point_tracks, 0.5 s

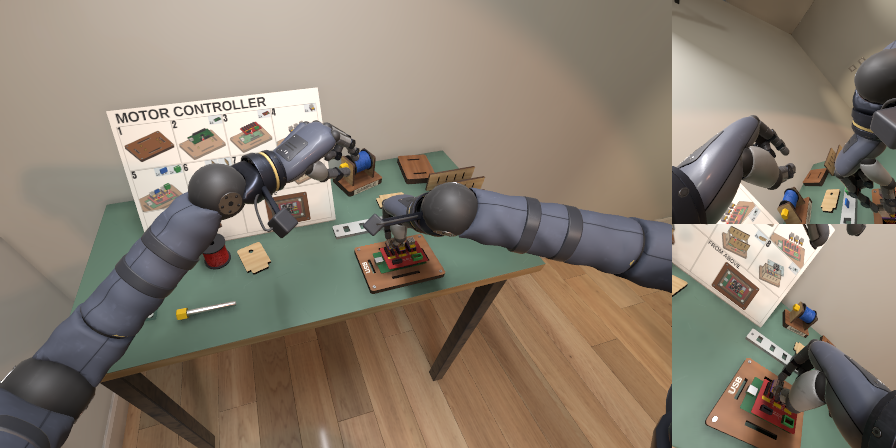R 111 29 653, -2 64 77, -25 -75 61, 2, tips 15 35 124, 16 58 125, 7 45 63, -10 42 56, -22 41 51. L 21 -102 542, 58 10 81, -49 83 25, 5, tips 15 -32 124, 15 -62 126, 6 -44 74, -10 -40 66, -21 -39 60. Base. Head -14 46. Camera 558, 0 -70 -71
0: (400.3, 195.8, 0.560)
1: (391.9, 241.6, 0.646)
2: (388.0, 233.3, 0.659)
3: (0.015, 0.035, 0.124)
4: (0.016, 0.058, 0.125)
5: (0.007, 0.045, 0.063)
6: (-0.010, 0.042, 0.056)
7: (-0.022, 0.041, 0.051)
10: (300.1, 140.9, 0.445)
11: (344.0, 169.1, 0.545)
12: (351.4, 155.9, 0.539)
13: (0.015, -0.032, 0.124)
14: (0.015, -0.062, 0.126)
15: (0.006, -0.044, 0.074)
16: (-0.010, -0.040, 0.066)
17: (-0.021, -0.039, 0.060)
base: (0.000, 0.000, 0.000)
head: (-0.236, 0.796)

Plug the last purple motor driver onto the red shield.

0: (399.8, 197.0, 0.561)
1: (391.4, 242.4, 0.647)
2: (387.9, 234.5, 0.660)
3: (0.016, 0.045, 0.121)
4: (0.018, 0.047, 0.122)
6: (-0.011, 0.042, 0.056)
7: (-0.021, 0.041, 0.051)
10: (299.8, 141.0, 0.445)
11: (343.7, 169.2, 0.545)
12: (351.3, 155.8, 0.539)
14: (0.015, -0.061, 0.126)
15: (0.006, -0.043, 0.074)
16: (-0.010, -0.040, 0.067)
